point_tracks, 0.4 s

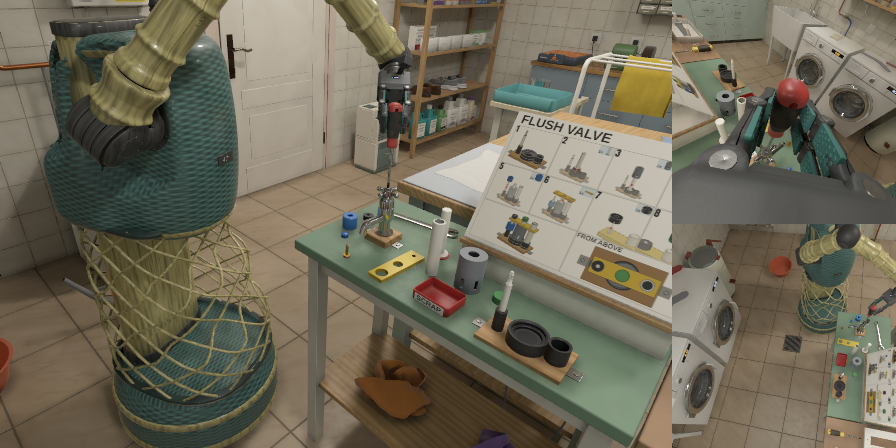R 131 -236 1016, -8 81 -58, -100 -6 6, 32. Camera 587, 3 -87 -48
0: (393.3, 85.8, 1.086)
1: (404.4, 119.5, 1.015)
2: (381.4, 118.4, 1.018)

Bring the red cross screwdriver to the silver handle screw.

0: (378.3, 87.0, 1.083)
1: (395.6, 121.2, 1.019)
2: (386.9, 121.5, 1.015)
